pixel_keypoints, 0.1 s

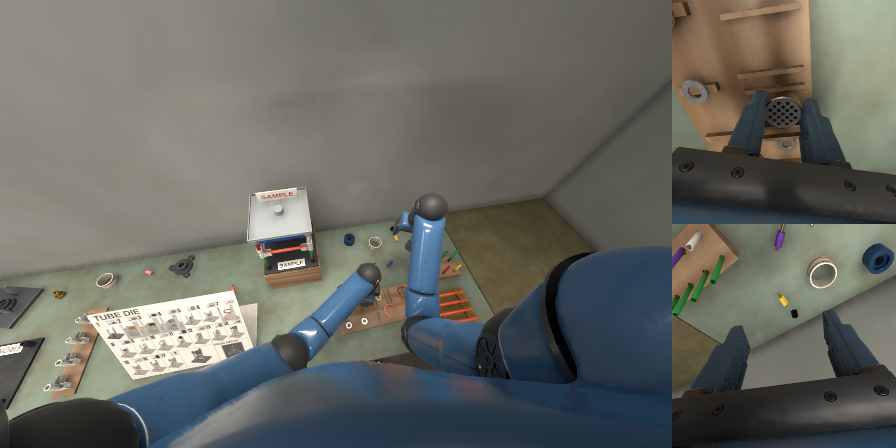R 249 31 781, 3 33 94, -97 -20 10, 73. L 113 290 871, 5 59 80, 8 -80 59, 34. Base. Camera 902, 0 -59 -81

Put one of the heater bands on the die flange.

R578494513581516511556508511 L530591489528599486528616494 B500500500
